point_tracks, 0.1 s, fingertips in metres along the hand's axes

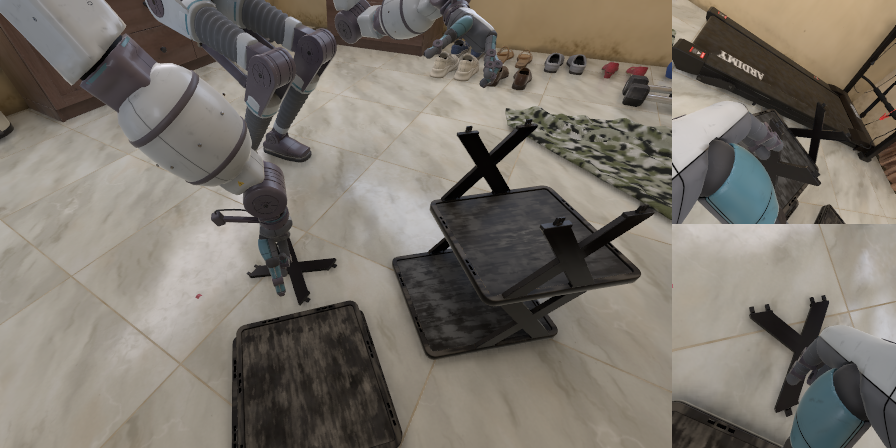R -129 130 770, 17 96 21, -10 -20 98, 63, tips 22 2 153, 22 117 155, 8 54 93. L 286 -374 749, -52 82 -25, -86 -48 20, 119, tips 21 13 152, 30 -130 154, 6 -130 154. Camera 738, -4 -72 -69
0: (270.2, 229.2, 0.745)
1: (279.8, 283.7, 0.730)
2: (282.1, 271.2, 0.811)
3 thumb: (0.022, 0.002, 0.153)
4 index: (0.022, 0.117, 0.155)
5 middle: (0.008, 0.054, 0.093)
10: (478.7, 28.0, 0.779)
11: (430.6, 51.3, 0.763)
12: (486.3, 73.8, 0.735)
13 thumb: (0.021, 0.013, 0.152)
14 index: (0.030, -0.130, 0.154)
15 middle: (0.006, -0.130, 0.154)

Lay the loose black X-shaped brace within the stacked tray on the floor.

0: (268.2, 224.2, 0.757)
1: (278.6, 276.4, 0.755)
2: (283.6, 264.2, 0.823)
3 thumb: (0.021, 0.011, 0.153)
4 index: (0.021, 0.108, 0.155)
10: (478.7, 28.0, 0.779)
11: (430.6, 51.4, 0.763)
12: (486.3, 73.8, 0.735)
